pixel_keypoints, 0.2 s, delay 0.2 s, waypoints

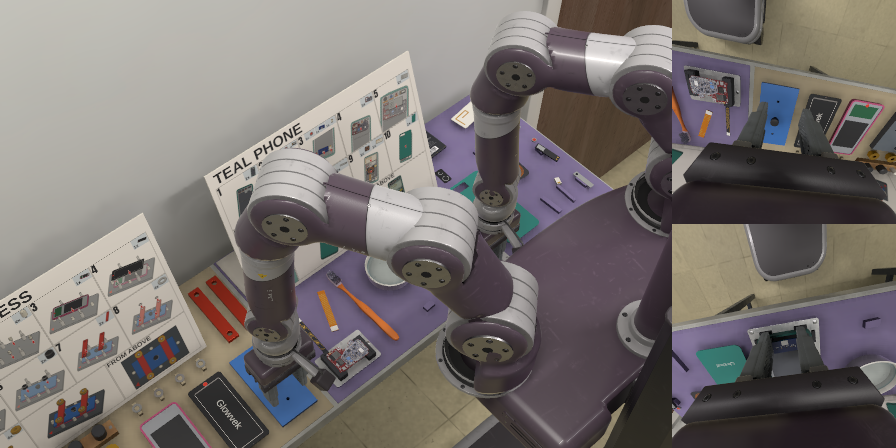R 262 64 1633, 5 59 81, -78 53 -34, 35. L -79 251 1442, 4 58 81, -78 53 -34, 45. Base. Camera 1401, -4 -59 -81

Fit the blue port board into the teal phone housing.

R653493500659539501635567499 L443684500432758500465721500 B501500500
